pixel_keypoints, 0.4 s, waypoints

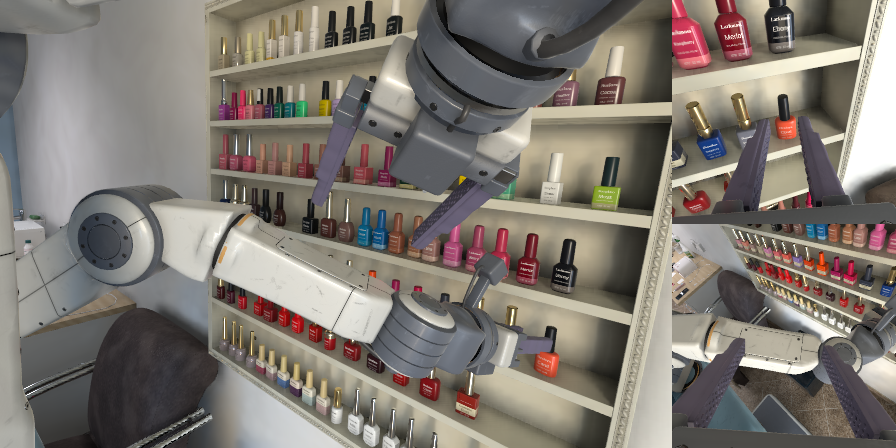R 31 -9 308, -24 44 87, 92 40 5, 80. L 263 156 509, 77 21 60, 57 17 -80, 29. Camera 1507, 5 -98 -18

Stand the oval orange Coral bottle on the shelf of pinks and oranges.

R608328500 L621667439692683446656660450
